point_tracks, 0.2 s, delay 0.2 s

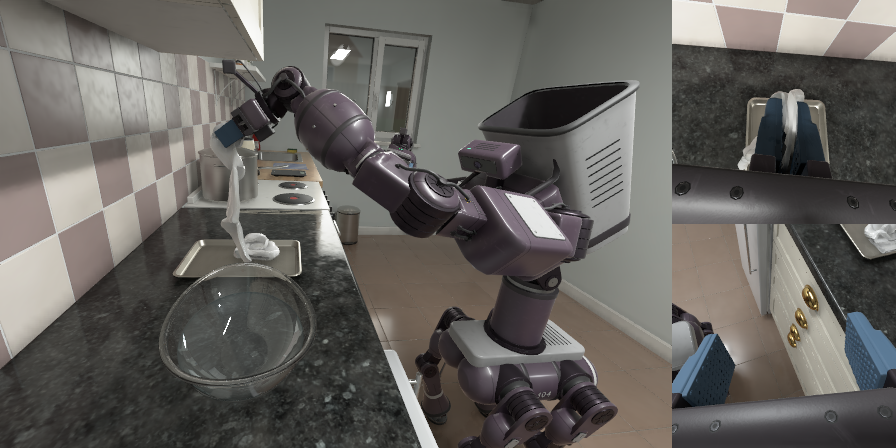R 217 -206 1132, -28 71 -64, -94 -35 2, 94. L -235 -186 653, -85 50 18, -1 -35 94, 8. Camera 1300, 6 -94 -34
0: (398.4, 149.2, 1.209)
1: (408.0, 172.6, 1.131)
2: (379.1, 161.8, 1.133)
10: (270.8, 104.2, 0.632)
11: (227.1, 135.3, 0.666)
12: (222.9, 136.4, 0.640)

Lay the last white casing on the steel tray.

0: (398.4, 149.2, 1.210)
1: (408.0, 172.6, 1.131)
2: (379.1, 161.8, 1.133)
10: (252.3, 127.6, 0.673)
11: (212.0, 155.6, 0.707)
12: (207.5, 157.3, 0.681)
